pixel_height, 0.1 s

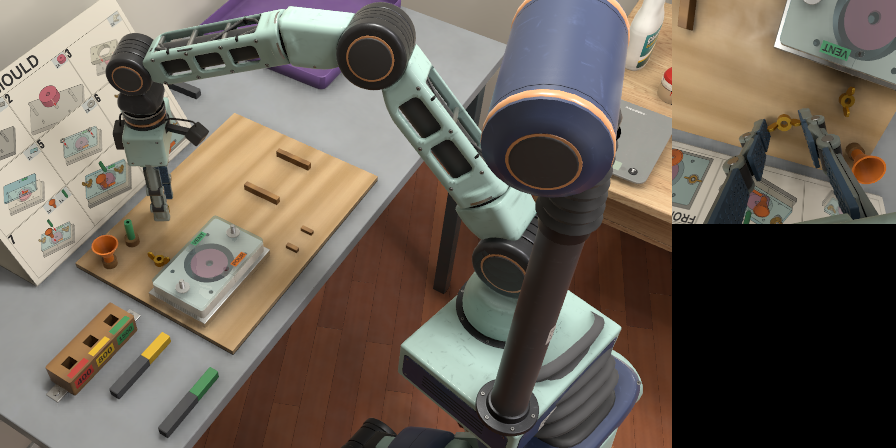R -276 1051 977, 0 100 0, 3 0 -100, 38. Base. Camera 1124, 1 75 66, 100 -1 0

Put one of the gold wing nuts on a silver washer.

R183194106500515500487 B500500500
